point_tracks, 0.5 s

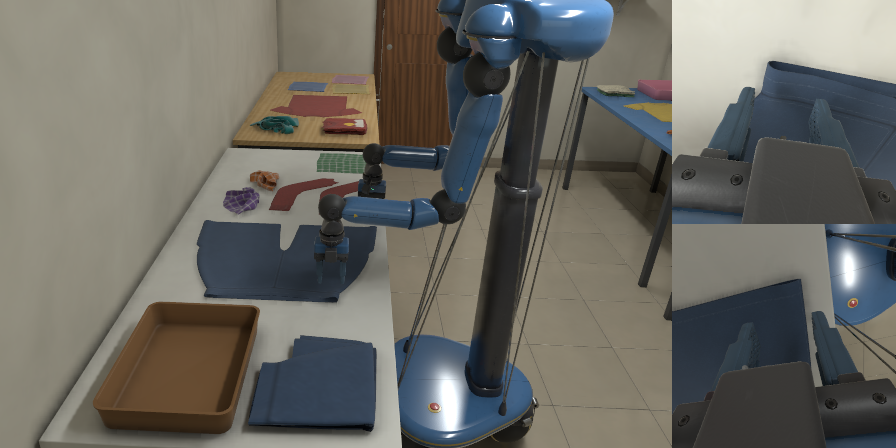R 124 -36 2012, -2 89 46, 99 7 -10, 51. L -14 155 1629, -2 89 45, -100 -3 3, 53. Base. Camera 950, 2 -89 -45
0: (371.3, 181.7, 1.957)
1: (359.8, 212.2, 2.015)
2: (379.8, 213.5, 2.008)
10: (330.7, 240.3, 1.575)
11: (317.5, 276.5, 1.630)
12: (343.0, 277.3, 1.628)
base: (0.000, 0.000, 0.000)

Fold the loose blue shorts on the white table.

0: (371.2, 183.9, 1.961)
1: (359.7, 214.3, 2.019)
2: (379.7, 215.6, 2.012)
10: (330.7, 243.2, 1.579)
11: (317.8, 279.2, 1.634)
12: (342.4, 280.0, 1.632)
